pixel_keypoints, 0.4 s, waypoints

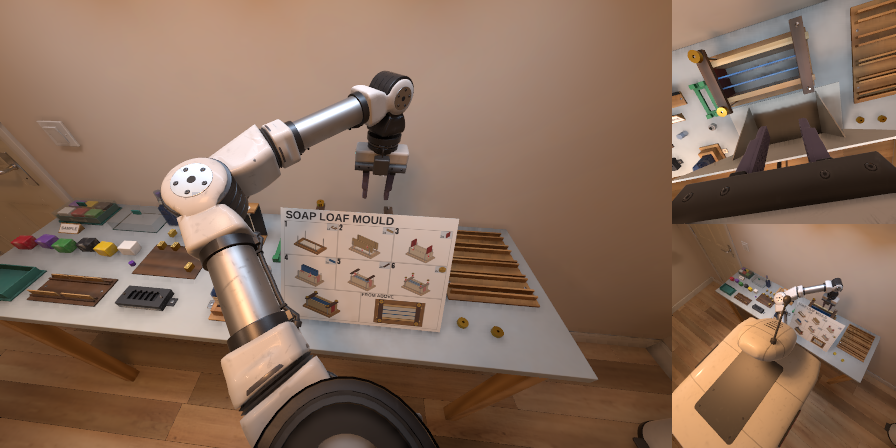R 99 -76 586, -1 74 68, 99 9 -9, 42. Base. Camera 1486, 0 -73 -68

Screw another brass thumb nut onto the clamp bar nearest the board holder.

R595400348
